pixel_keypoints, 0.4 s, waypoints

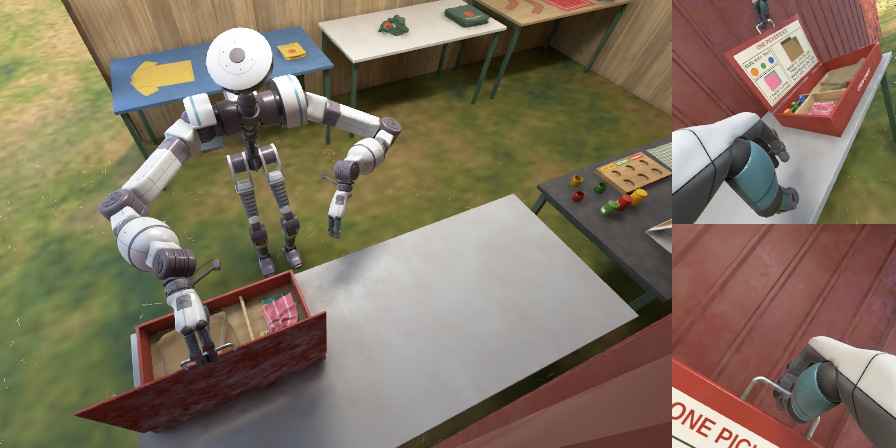R -306 319 840, 27 95 19, 29 10 -95, 0, tips 21 53 152, 32 62 153, 6 61 151. L -3 20 1485, -3 76 65, 16 -64 75, 44, tips 22 -26 153, 30 -90 155, 6 -90 155. Base. Camera 1369, 0 -62 -78

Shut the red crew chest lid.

R351595545368658540368663541t506528487i496482491m500497498 L499471500500499500497513500t500500500i500500500m500500500 B500500500
